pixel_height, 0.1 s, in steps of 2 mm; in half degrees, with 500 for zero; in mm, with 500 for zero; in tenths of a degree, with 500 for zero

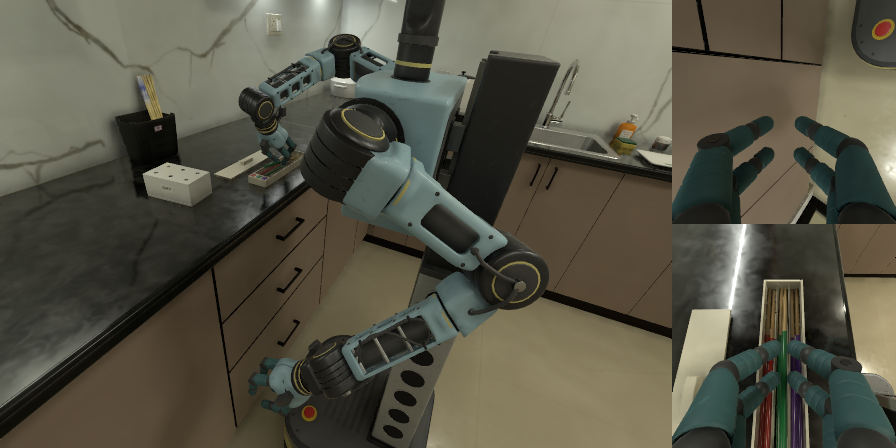R -135 376 967, 22 81 55, 93 1 -37, 4, tips 19 -10 131, 19 11 130, -19 11 131, -19 -12 131. L -88 655 378, -58 77 26, 71 64 -30, 20, tips 19 18 131, 19 -18 131, -19 -18 131, -19 18 131. Base. Camera 1283, 5 53 84, 100 -9 0

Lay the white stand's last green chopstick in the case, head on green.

R281155454500500500535t500482501i500517501m500514500r500487500 L264388314500500500501t500500500i500500500m500500500r500500500 B500500500
